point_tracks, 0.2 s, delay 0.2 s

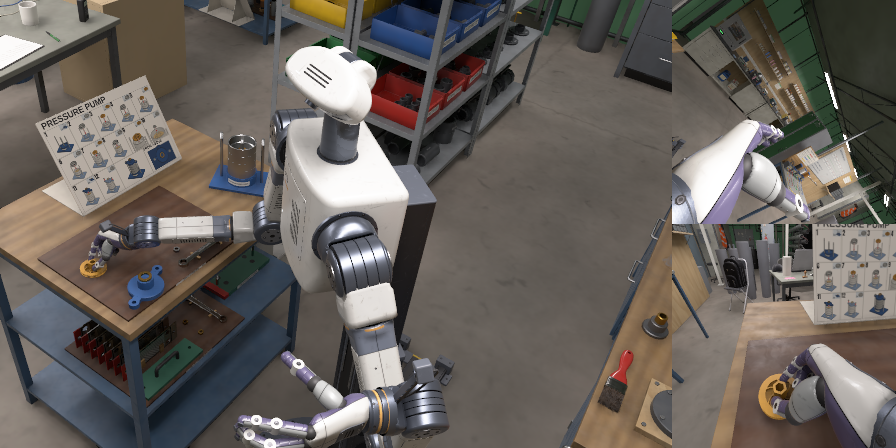R -666 105 1796, -58 77 25, -51 -59 62, 12, tips 15 28 124, 15 65 125, 6 43 75, -10 40 66, -21 39 60. L -90 222 870, -88 -45 15, 41 -57 71, 96, tips 15 12 123, 21 -106 124, 4 -106 125, -13 -107 122, -28 -104 102. Base. Camera 1324, 11 -77 -63
0: (114.7, 227.6, 1.766)
1: (94.6, 264.8, 1.786)
2: (91.3, 257.5, 1.806)
3: (0.015, 0.028, 0.124)
4: (0.015, 0.065, 0.125)
5: (0.006, 0.043, 0.075)
6: (-0.010, 0.040, 0.066)
7: (-0.021, 0.039, 0.060)
10: (346.8, 434.8, 0.852)
11: (287.5, 358.7, 0.912)
12: (245.2, 424.0, 0.829)
13: (0.015, 0.012, 0.123)
14: (0.021, -0.106, 0.124)
15: (0.004, -0.106, 0.125)
16: (-0.013, -0.107, 0.122)
17: (-0.028, -0.104, 0.102)
base: (0.000, 0.000, 0.000)

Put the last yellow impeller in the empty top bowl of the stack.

0: (114.7, 227.5, 1.766)
1: (94.3, 264.1, 1.788)
2: (91.5, 257.9, 1.805)
4: (0.015, 0.062, 0.125)
5: (0.006, 0.044, 0.075)
